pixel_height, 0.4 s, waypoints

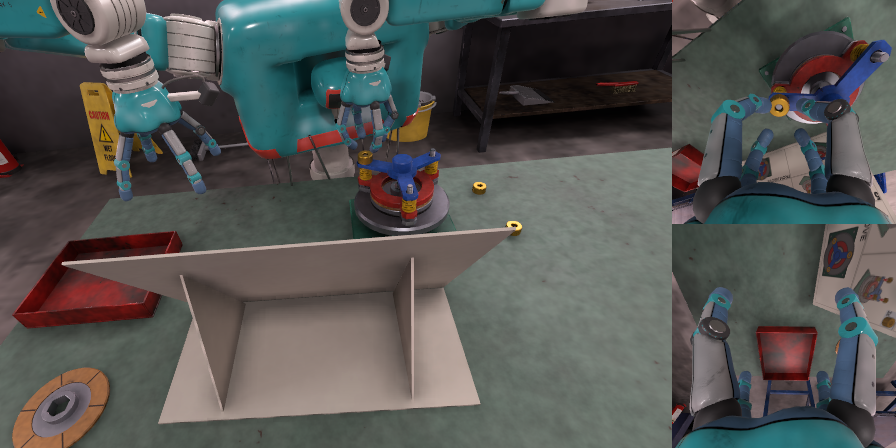R -266 266 465, 0 100 1, -67 1 -74, 126, tips 0 -73 123, 72 0 123, 0 72 123, -72 0 123. L 31 313 604, 0 100 1, 94 -1 33, 41, tips 0 27 123, 27 0 123, 0 -27 123, -27 0 124. Base. Camera 490, -6 64 76, 100 9 0

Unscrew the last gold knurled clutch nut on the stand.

R172169224 L364139174500503501501t500500500i500500500m500500500r500500500 B500500500
